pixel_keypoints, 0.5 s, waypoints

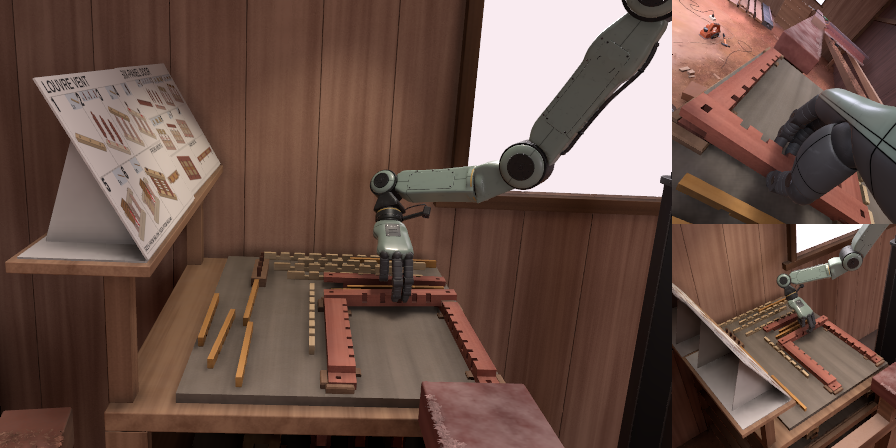R 144 157 1523, -3 99 15, 4 15 -99, 29, tips 20 32 148, 31 80 149, 8 80 149, -13 52 67. Base. Camera 592, 5 -97 -26

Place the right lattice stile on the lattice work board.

R565527499561601494562607504t503533489i498485495m499484494r500499501 B500500500
